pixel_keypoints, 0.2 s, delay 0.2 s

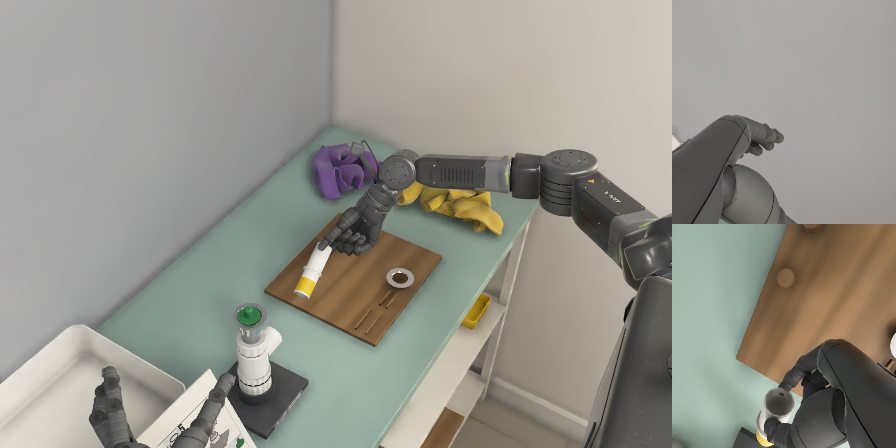R -21 50 1462, -75 63 -17, 11 38 92, 14, tips 16 27 124, 16 68 125, 7 45 63, -10 43 56, -22 41 51. L -171 161 749, 2 -78 62, 100 4 1, 96, tips 15 12 123, 21 -106 124, 4 -106 125, -13 -107 122, -28 -104 102. Base. Camera 1142, 2 -75 -66

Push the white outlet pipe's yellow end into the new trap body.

R531531492481570483482579473t502519494i501481494r500500500l500500500 L310887500388738500275732500 B500500500
